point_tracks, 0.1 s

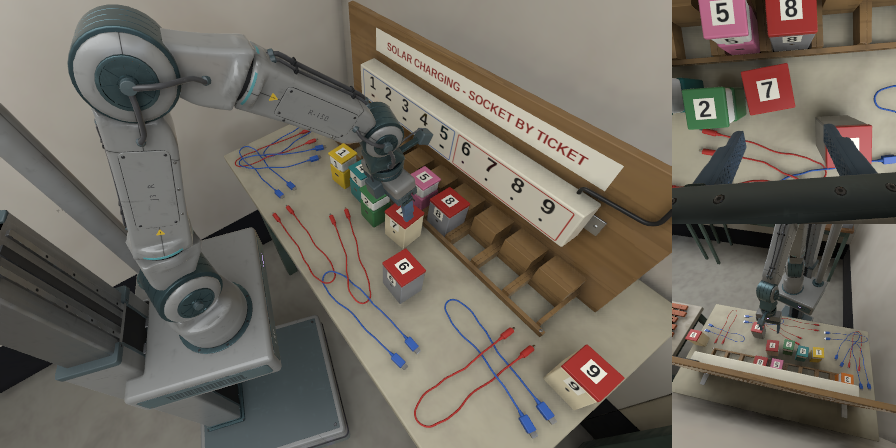R 127 -46 758, 27 48 83, 55 64 -54, 79. Base. Camera 784, -10 -59 -80
0: (385.6, 167.8, 0.657)
1: (379.6, 188.5, 0.784)
2: (408.6, 216.0, 0.731)
base: (0.000, 0.000, 0.000)

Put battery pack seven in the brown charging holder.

0: (389.1, 174.4, 0.702)
1: (383.1, 191.3, 0.829)
2: (413.0, 216.0, 0.778)
